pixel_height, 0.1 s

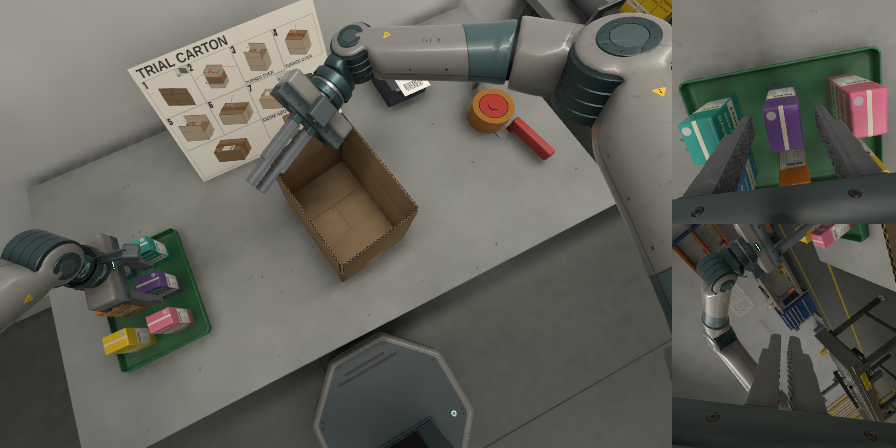R -140 477 221, -61 18 -78, 64 69 -34, 8. L -429 708 92, 0 100 0, 41 -1 -91, 69. Base. Camera 807, -4 95 30, 100 4 0

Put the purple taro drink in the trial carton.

R259181330500500500501 L149282099500500501464 B500500500
